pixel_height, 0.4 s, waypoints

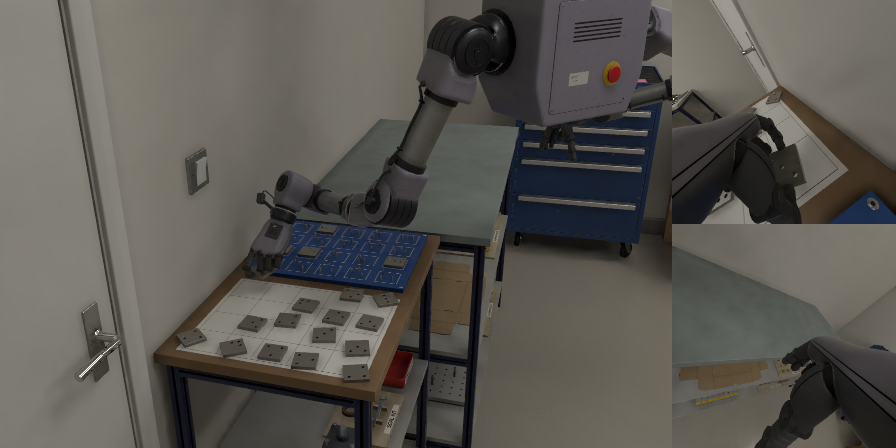R 634 613 1913, 0 100 0, -47 0 88, 96, tips 15 -12 123, 26 105 124, 5 106 125, -16 106 122, -40 102 103. L -198 769 1482, -14 99 8, 40 -2 92, 28, tips 14 -17 108, 24 -76 109, 5 -44 63, -12 -42 56, -28 -39 51. Base. Camera 809, -1 40 92, 100 2 0

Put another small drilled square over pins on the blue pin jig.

R557151196500500500500 L287260041500481500485t502487497i499512496m500500500r500499499l500500500
